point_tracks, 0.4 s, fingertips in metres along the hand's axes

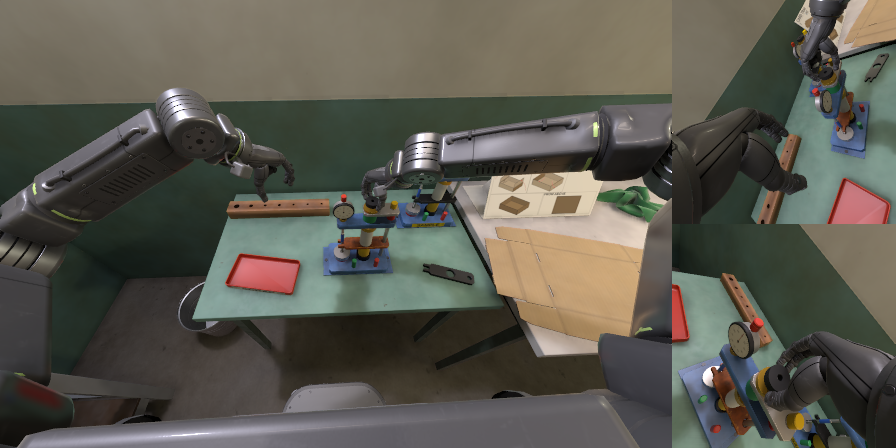R 94 -59 568, 0 64 77, -46 -68 57, 35, tips 13 14 105, 20 62 106, 5 61 106, -8 34 55, -18 32 50. L -129 -77 486, 0 64 77, -61 61 -51, 56, tips 13 -5 105, 20 -73 105, 5 -73 105, -8 -33 55, -18 -33 50. Base. Head -3 50. Camera 688, 0 -64 -77
0: (379.2, 159.1, 0.476)
1: (378.1, 206.6, 0.553)
2: (366.3, 193.1, 0.584)
3 thumb: (0.013, 0.014, 0.105)
4 index: (0.020, 0.062, 0.106)
5 middle: (0.005, 0.061, 0.106)
6 ring: (-0.008, 0.034, 0.055)
7 little: (-0.018, 0.032, 0.050)
10: (261.7, 135.7, 0.394)
11: (262.2, 197.2, 0.467)
12: (288.1, 178.7, 0.506)
13 thumb: (0.013, -0.005, 0.105)
14 index: (0.020, -0.073, 0.105)
15 middle: (0.005, -0.073, 0.105)
16 ring: (-0.008, -0.033, 0.055)
17 little: (-0.018, -0.033, 0.050)
base: (0.000, 0.000, 0.000)
head: (-0.052, 0.874)

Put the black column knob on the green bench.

0: (379.3, 159.1, 0.476)
1: (375.9, 204.0, 0.559)
2: (368.4, 195.5, 0.578)
3 thumb: (0.013, 0.025, 0.103)
4 index: (0.019, 0.054, 0.105)
5 middle: (0.005, 0.054, 0.104)
6 ring: (-0.008, 0.034, 0.054)
10: (261.8, 135.7, 0.394)
11: (262.3, 197.2, 0.467)
12: (288.2, 178.7, 0.506)
head: (-0.051, 0.874)
